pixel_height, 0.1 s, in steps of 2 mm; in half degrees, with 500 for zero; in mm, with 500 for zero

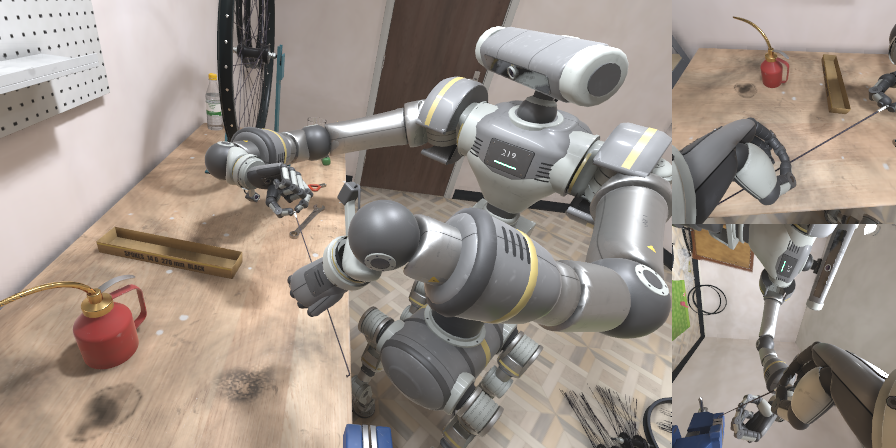R -28 315 510, 37 34 -86, 84 -53 15, 0, tips 15 32 91, 16 45 92, 6 37 57, -9 35 51, -18 34 46. L 22 368 398, 20 74 64, 86 -45 25, 0, tips 15 -33 90, 17 -43 92, 5 -37 57, -8 -34 51, -18 -34 47. Camera 1413, 7 54 84, 99 -13 0

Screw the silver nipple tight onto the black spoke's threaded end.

R293212549517518454500t501503499i501498499m500500500r500500500l500500500 L318284523t501497499i500502499r500500500l500500500
